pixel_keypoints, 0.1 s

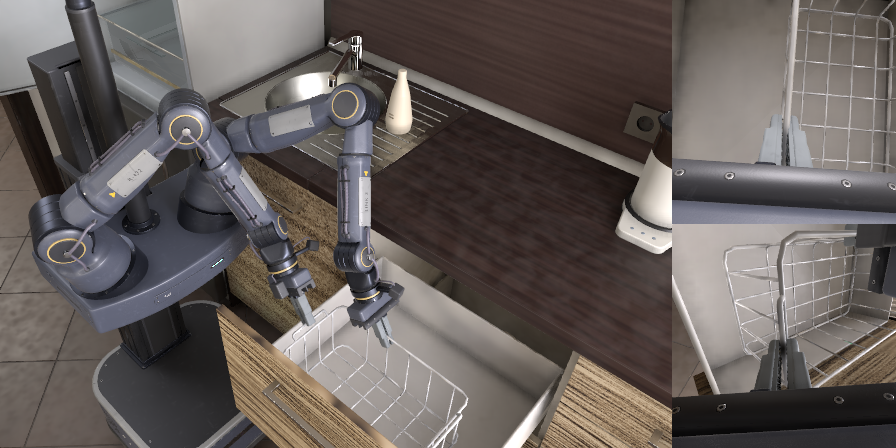R -64 215 1375, 38 90 21, 59 -6 -81, 6. L 114 261 1373, 34 87 36, -69 49 -53, 4. Camera 1318, 0 -75 -67

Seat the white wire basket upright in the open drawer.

R451590523469659520474659525 L532625522547691522552685520
